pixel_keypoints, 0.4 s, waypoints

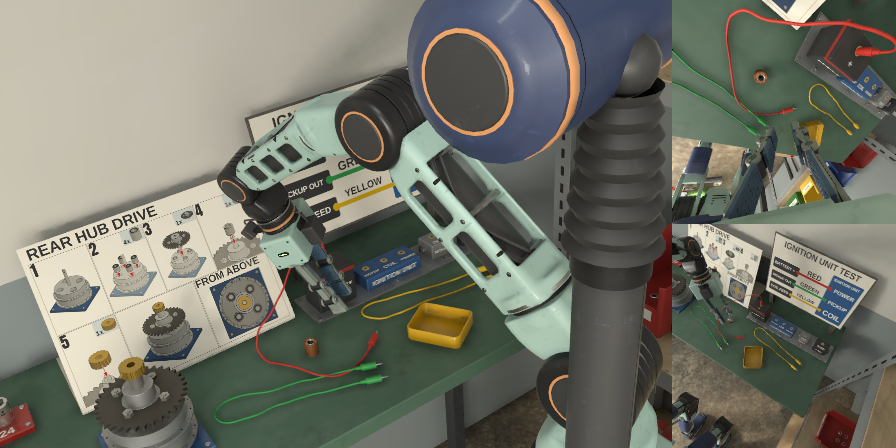R 3 120 1277, 49 69 53, 19 -68 71, 27. Base. Camera 861, -12 -87 -49

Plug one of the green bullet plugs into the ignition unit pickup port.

R450607505507669491505642495 B500500500
